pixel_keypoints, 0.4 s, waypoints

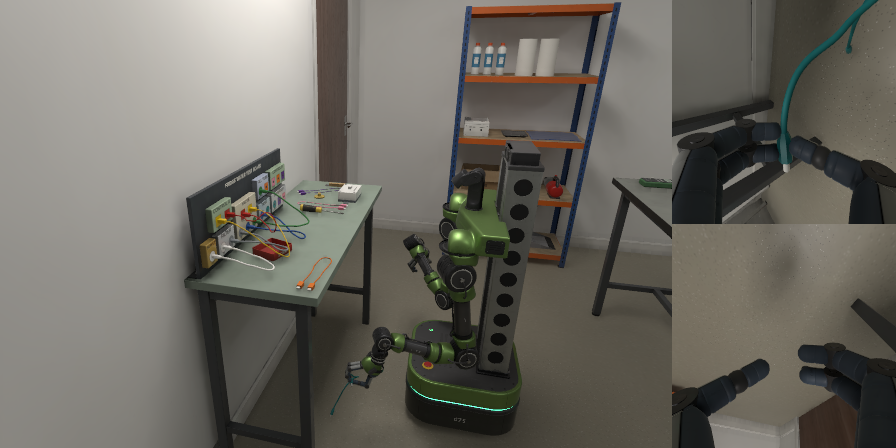R 468 259 2465, -2 77 63, -95 18 -24, 26, tips 0 -22 130, 12 21 131, -12 21 131. L 54 638 1763, -78 60 20, 63 76 18, 6, tips 0 13 126, 12 -11 129, -12 -10 130. Base. Camera 1544, 0 -93 -37

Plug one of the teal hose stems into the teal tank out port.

R584543500t500500500i500500500m500501500 L538702477516728485514723490t500491495i500507496m500509495 B500500500
